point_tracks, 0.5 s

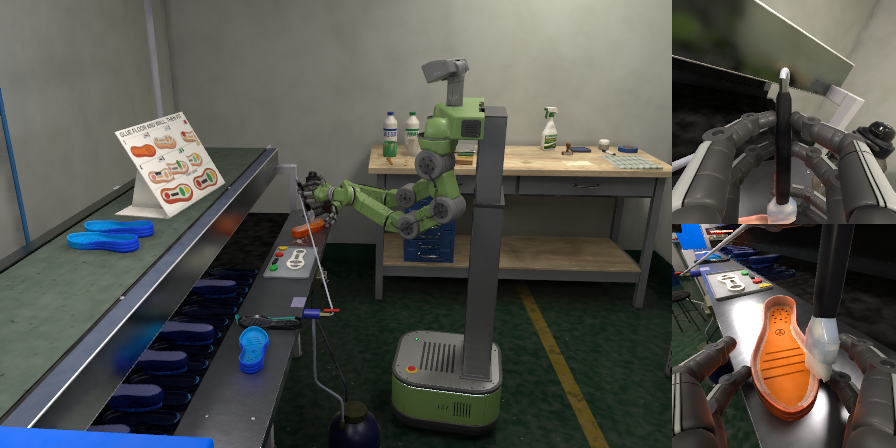R -84 -14 2580, -55 58 -60, -81 -19 56, 103, tips 18 -57 146, 18 62 147, -18 45 147, -18 -44 147. L -143 -143 2518, -81 -11 58, 52 -59 61, 9, tips 18 12 145, 18 -14 146, -18 -14 146, -18 13 145. Base. Camera 869, -1 -94 -33
0: (331.0, 204.6, 2.651)
1: (327.1, 222.5, 2.545)
2: (305.2, 217.3, 2.614)
3: (0.018, -0.057, 0.146)
4: (0.018, 0.062, 0.147)
5: (-0.018, 0.045, 0.147)
6: (-0.018, -0.044, 0.147)
10: (324.1, 192.3, 2.448)
11: (304.0, 188.2, 2.527)
12: (300.2, 191.9, 2.509)
13: (0.018, 0.012, 0.145)
14: (0.018, -0.014, 0.146)
15: (-0.018, -0.014, 0.146)
16: (-0.018, 0.013, 0.145)
base: (0.000, 0.000, 0.000)

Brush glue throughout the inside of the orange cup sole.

0: (331.0, 204.6, 2.652)
1: (327.2, 222.4, 2.546)
2: (305.2, 217.3, 2.615)
5: (-0.018, 0.043, 0.147)
6: (-0.018, -0.043, 0.147)
10: (323.0, 189.7, 2.422)
11: (301.6, 186.7, 2.496)
12: (299.0, 189.1, 2.483)
13: (0.018, -0.010, 0.133)
14: (0.018, 0.021, 0.125)
15: (-0.018, 0.019, 0.127)
16: (-0.018, -0.019, 0.127)
base: (0.000, 0.000, -0.001)
